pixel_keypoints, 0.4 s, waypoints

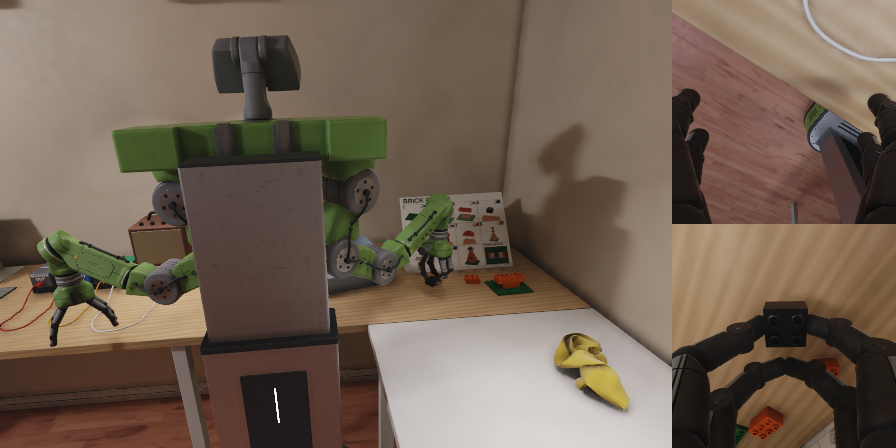R 340 184 1274, 4 94 33, -61 -24 75, 24, tips 19 -18 146, 18 22 146, -18 5 141, -18 -4 141. L -719 300 1070, 4 94 33, 82 -22 53, 126, tips 18 74 147, 18 -74 147, -18 -74 147, -18 74 147. Base. Camera 673, -4 -94 -33

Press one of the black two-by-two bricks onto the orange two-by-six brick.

R623520501624568513616569489t500534480i500451468m500468477r500532476 L239599500279641500219669500 B500500500
